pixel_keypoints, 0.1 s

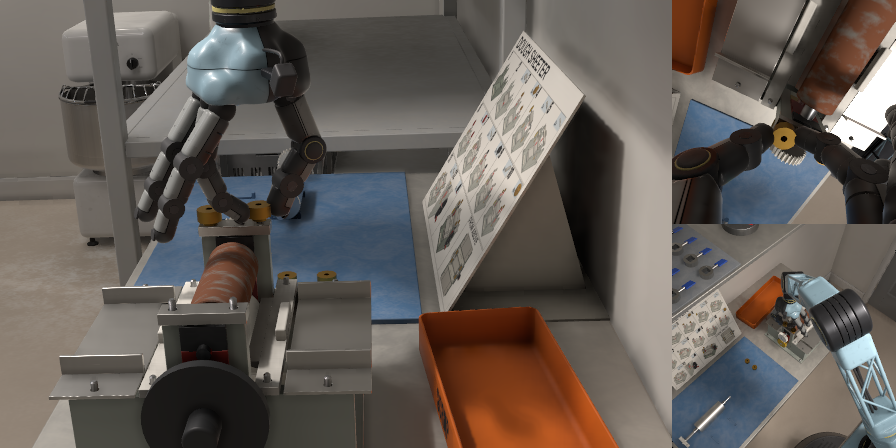R -78 -25 966, 4 93 35, -93 17 -34, 17, tips 0 -21 176, 30 103 173, 0 19 178, -30 106 172. Camera 503, -4 -94 -35

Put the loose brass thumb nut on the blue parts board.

R412282499430454500413463498t500518492i500496502m500473487r500499500
